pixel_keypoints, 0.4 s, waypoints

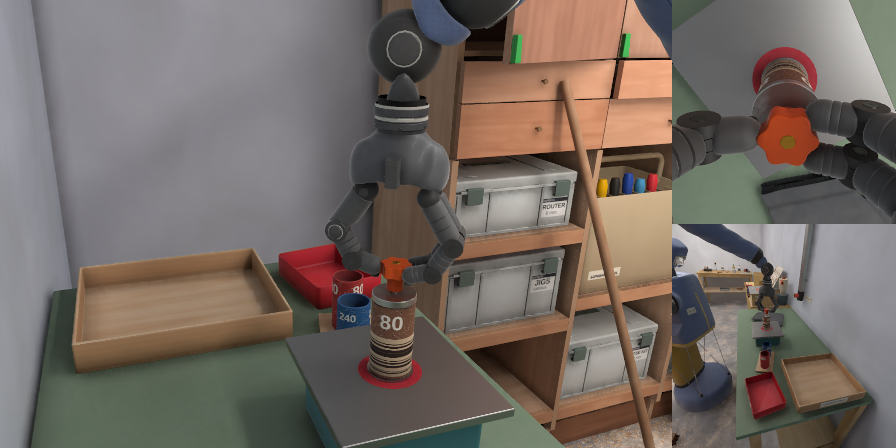R 69 62 715, -1 94 34, 97 10 -24, 26, tips 0 -26 158, 15 22 159, -15 22 159. Camera 1338, 2 -94 -34

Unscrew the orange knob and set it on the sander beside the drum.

R564429496549578478569569516t500515493i500492496m500492496
